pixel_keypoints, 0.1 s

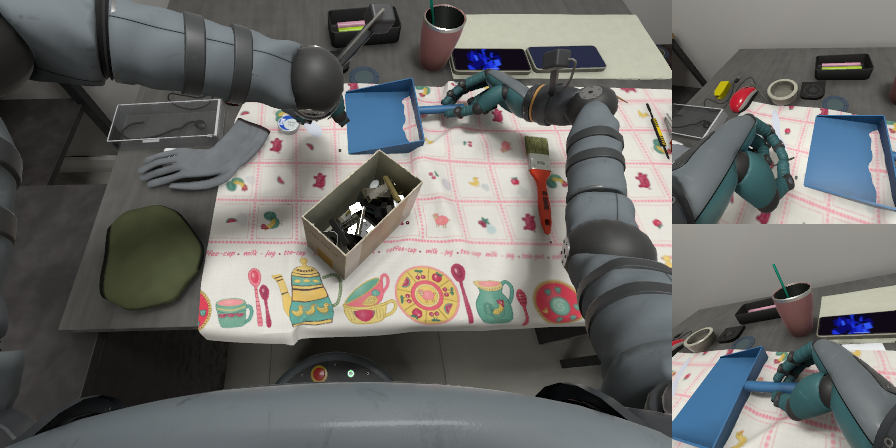R 221 -224 641, -79 24 57, 5 -89 45, 9, tips 15 35 124, 23 58 125, 6 59 125, -10 43 56, -22 42 51. L 1 -179 554, 38 24 89, 60 68 -44, 0, tips 18 -39 104, 20 -52 108, 7 -44 64, -10 -43 57, -22 -42 52. Camera 506, 0 -45 -89

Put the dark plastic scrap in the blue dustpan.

R681280500614331503612320497t501514495i499493497m499491495r500500500l500500500 L481261535516336525510326524t500499500i501504497m500500501r500500500l500500500
